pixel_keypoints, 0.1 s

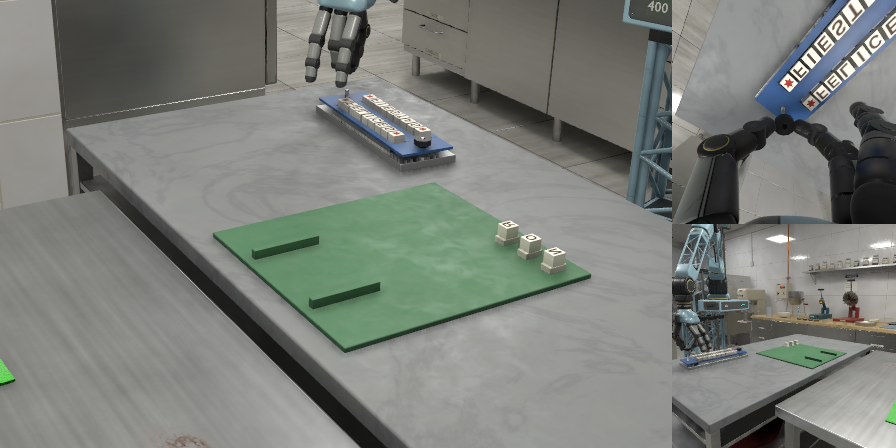R 22 -307 2072, -3 90 43, -42 38 -83, 22, tips 0 -23 175, 30 94 176, 0 22 178, -30 95 176. Camera 702, 2 -91 -42

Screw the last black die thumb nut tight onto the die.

R513176505513266501508272508t500511496i500500500m500481493r500500500
